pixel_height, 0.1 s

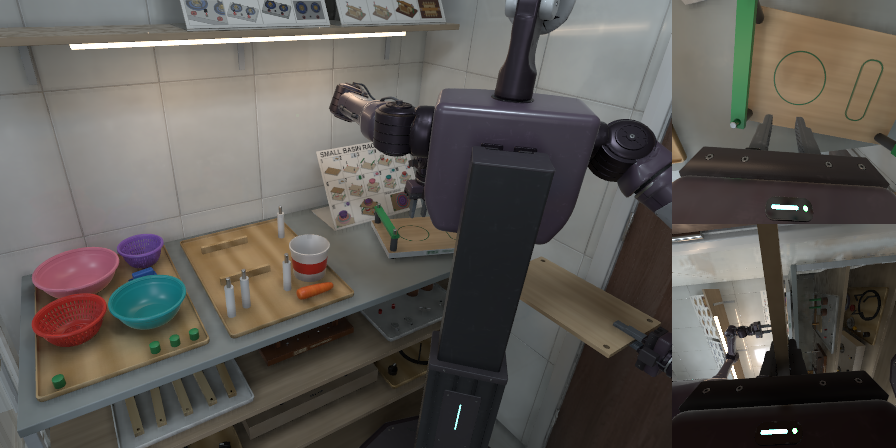R 751 778 896, -51 0 86, 0 100 0, 12. L 288 678 1335, -7 99 11, 96 3 28, 32. Base. Camera 823, 1 48 88, 100 -2 0

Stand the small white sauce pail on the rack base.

R617327046502500501488 L403214148497498501500 B500500500
